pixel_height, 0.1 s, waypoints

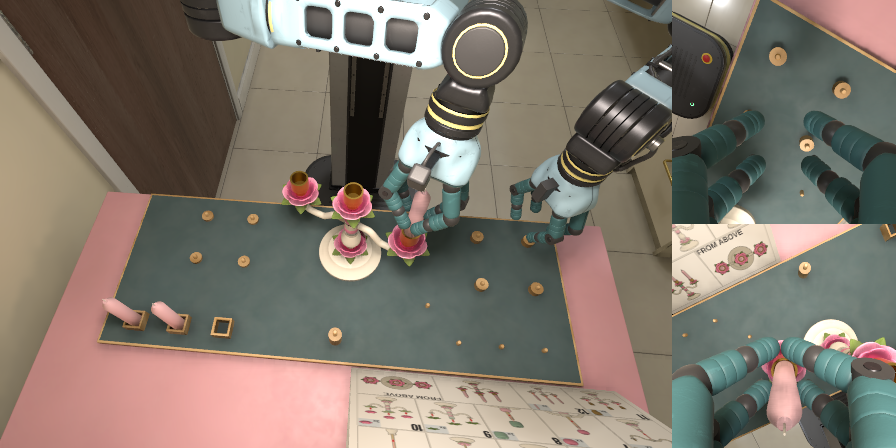R 97 445 258, -16 95 -27, -87 0 50, 0, tips 18 -10 128, 19 6 127, -19 16 130, -19 -16 131. L 310 554 311, 0 100 0, 36 0 -93, 26, tips 19 21 131, 19 -21 131, -19 -21 131, -19 21 131. Base. Camera 696, -1 87 48, 100 1 0

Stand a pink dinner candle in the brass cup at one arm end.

R413217244500501500501t500498502i500502501m500491497r500508497 L534220143500501500501t500500500i500499500m500500500r500500500 B501500500
